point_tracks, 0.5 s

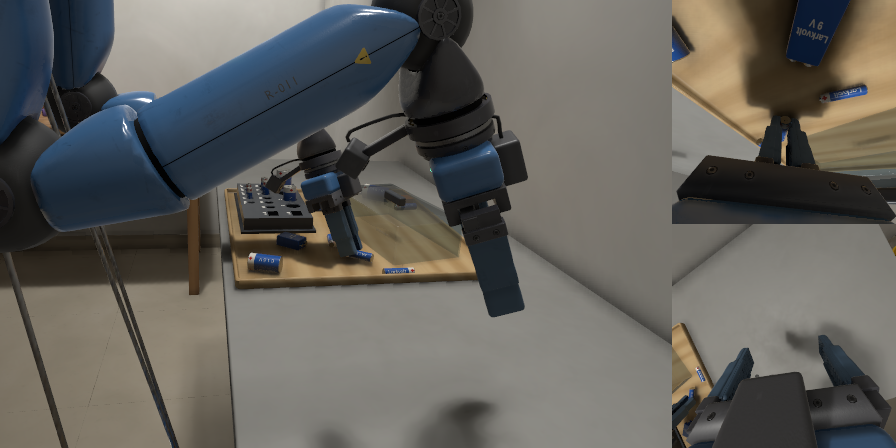R 140 39 484, 35 86 38, -7 43 -90, 94. L 22 35 869, 32 94 13, 42 -26 87, 13. Base. Camera 1121, 7 -94 -32
0: (455.8, 143.8, 0.439)
1: (479.9, 237.2, 0.536)
2: (503.8, 301.6, 0.433)
10: (324.9, 174.1, 0.853)
11: (352.6, 242.0, 0.883)
12: (344.5, 248.1, 0.855)
base: (0.000, 0.000, 0.000)

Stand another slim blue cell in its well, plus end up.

0: (455.7, 143.4, 0.439)
1: (479.9, 236.9, 0.536)
2: (503.8, 301.2, 0.433)
10: (318.7, 142.4, 0.858)
11: (327.8, 208.8, 0.917)
12: (320.8, 213.2, 0.903)
